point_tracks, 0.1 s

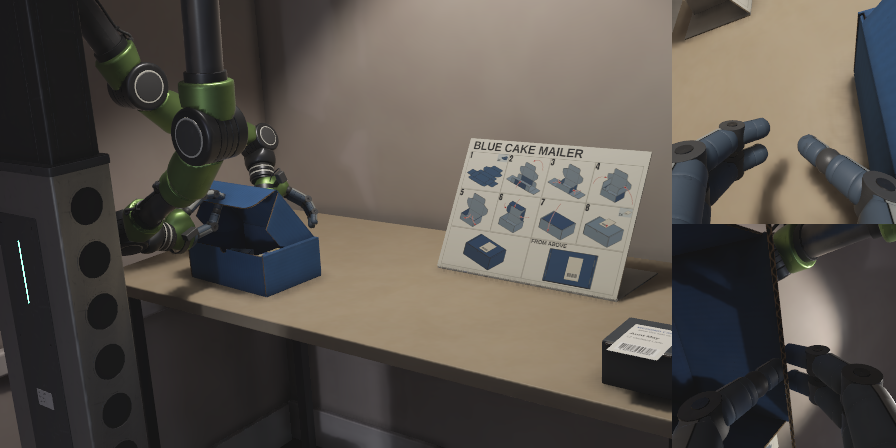R -254 -50 1939, 60 -56 57, -29 -82 -49, 0, tips 0 -6 144, 12 7 146, -12 7 145. L -72 5 2110, 71 70 -5, -63 60 -49, 22, tips 0 20 145, 12 -20 146, -12 -20 146. Base. Camera 1423, -7 -96 -26
0: (176.8, 231.3, 1.871)
1: (217.9, 203.6, 1.944)
2: (214.6, 195.8, 1.935)
3: (0.000, -0.006, 0.144)
4: (0.012, 0.007, 0.146)
5: (-0.012, 0.007, 0.145)
10: (267.9, 188.8, 2.117)
11: (298.3, 230.5, 2.100)
12: (310.0, 219.6, 2.121)
13: (0.000, 0.020, 0.145)
14: (0.012, -0.020, 0.146)
15: (-0.012, -0.020, 0.146)
base: (0.000, 0.000, 0.000)

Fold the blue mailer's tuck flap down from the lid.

0: (184.3, 238.2, 1.889)
1: (225.6, 212.4, 1.963)
2: (222.5, 204.5, 1.954)
3: (0.000, 0.021, 0.127)
4: (0.012, -0.020, 0.130)
5: (-0.012, -0.019, 0.131)
10: (267.5, 189.7, 2.117)
11: (297.4, 231.7, 2.099)
12: (310.0, 220.1, 2.121)
13: (0.000, 0.023, 0.145)
14: (0.012, -0.019, 0.146)
15: (-0.012, -0.019, 0.147)
